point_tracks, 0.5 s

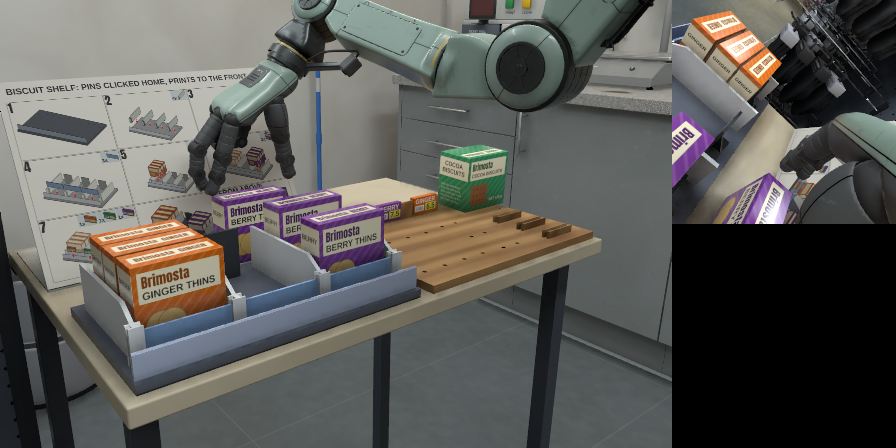R -129 -73 953, -9 90 42, -81 18 -55, 115, tips 20 -13 148, 31 120 151, 8 125 150, -14 48 80. Base. Camera 1151, -1 -95 -31
0: (250.0, 93.9, 0.902)
1: (286.6, 167.9, 0.990)
2: (205.2, 180.5, 0.916)
3: (0.020, -0.013, 0.148)
4: (0.031, 0.120, 0.151)
5: (0.008, 0.125, 0.150)
6: (-0.014, 0.048, 0.080)
base: (0.000, 0.000, 0.000)

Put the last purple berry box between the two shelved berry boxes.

0: (251.2, 107.0, 0.908)
1: (287.6, 179.4, 0.996)
2: (206.9, 192.9, 0.921)
3: (0.020, -0.011, 0.148)
4: (0.031, 0.122, 0.149)
5: (0.008, 0.124, 0.150)
6: (-0.014, 0.048, 0.079)
